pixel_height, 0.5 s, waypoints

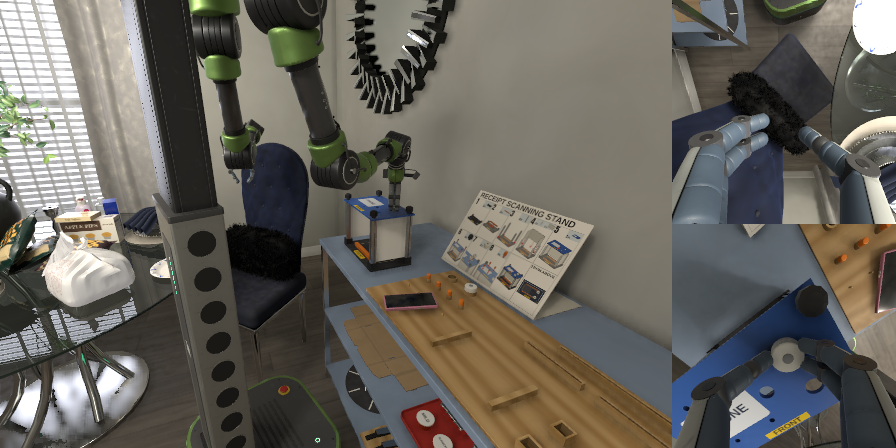R 211 357 1169, -2 100 -8, -20 -8 -98, 26, tips 0 -19 144, 12 23 146, -12 24 146. L -443 329 1525, 0 100 0, -97 0 -23, 32, tips 0 25 145, 12 -25 146, -12 -25 147. Base. Camera 582, -1 34 94, 100 2 0

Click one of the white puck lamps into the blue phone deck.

R393204226500500500490t500502499i500497500m500497500 L242179254500500500501t500500500i500500500m500499500 B500500500
